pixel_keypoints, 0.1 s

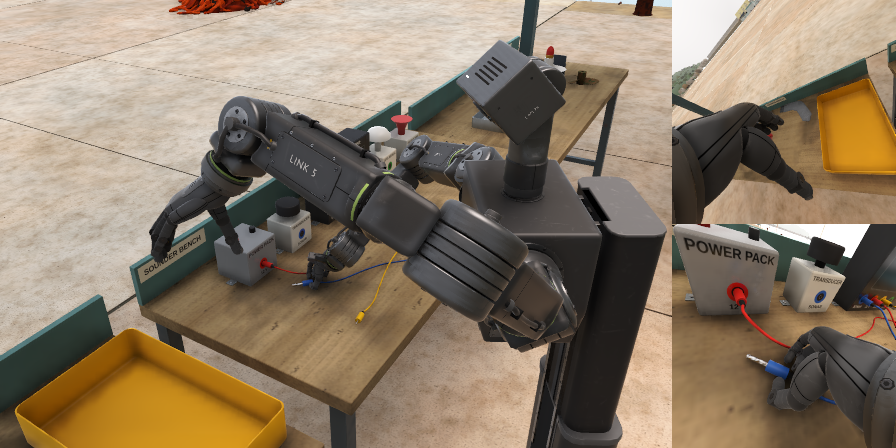R -72 162 1648, -37 84 39, -23 -49 84, 14, tips 14 21 91, 14 58 92, 5 36 62, -8 34 56, -18 33 50. L -183 32 823, 3 86 50, 100 0 -7, 81, tips 13 10 103, 18 -89 104, 3 -90 105, -11 -90 102, -24 -88 86. Base. Camera 973, -3 -86 -50

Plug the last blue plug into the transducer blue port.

R489535501474595499472582503i500500500m500500500r500500499l500501499 L352414500402534500330534500 B500500500
